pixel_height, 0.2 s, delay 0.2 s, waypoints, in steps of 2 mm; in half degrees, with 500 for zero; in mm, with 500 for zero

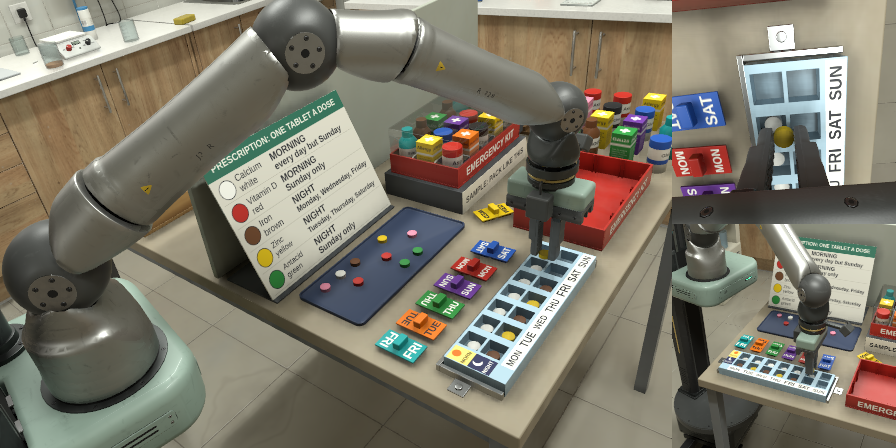R 251 536 717, 0 100 0, 76 0 -65, 17. Camera 1412, -7 53 85, 99 13 0

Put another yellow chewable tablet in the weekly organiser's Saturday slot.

R556261429500500500498
